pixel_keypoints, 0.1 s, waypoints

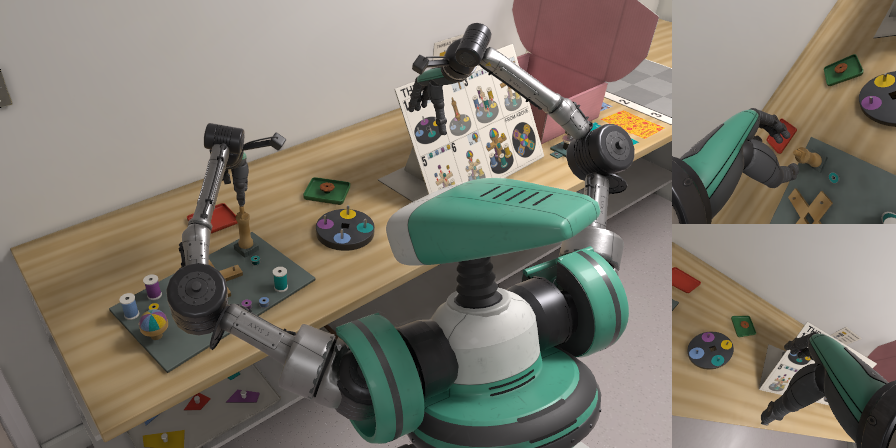R 197 -228 1349, 1 80 61, -42 -55 72, 96, tips 15 -12 123, 21 106 124, 4 106 125, -13 107 122, -28 104 102. L -210 -68 1387, 1 80 60, 15 59 -79, 41, tips 15 -19 124, 24 -75 125, 7 -75 125, -10 -40 66, -21 -39 60. Base. Camera 960, -1 -80 -61

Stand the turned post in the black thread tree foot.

R595261500 L399384501405467499404442503t500501500i500500500m500500500r500500500l501500500 B501499500
